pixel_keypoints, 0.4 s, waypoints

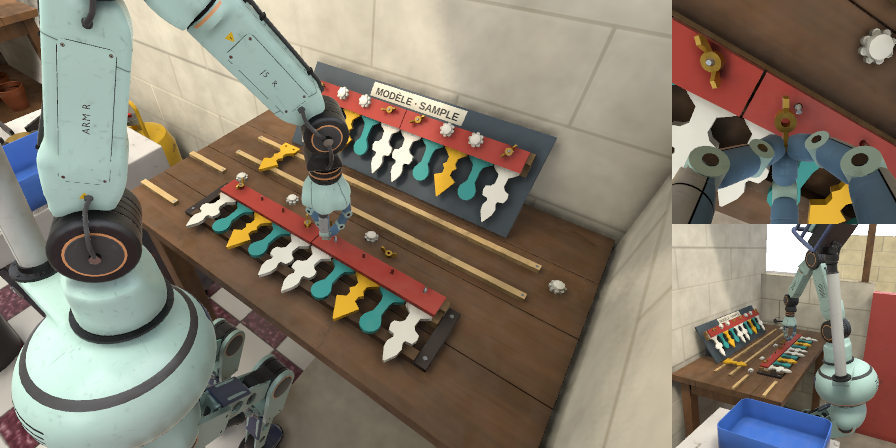R -17 14 810, 2 68 73, 79 44 -42, 0, tips 0 -7 146, 8 6 146, -4 3 146. Base. Camera 676, -2 -70 -71

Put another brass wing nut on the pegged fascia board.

R494458499492512506500520507t500509495i490491493m506497496 B500500500
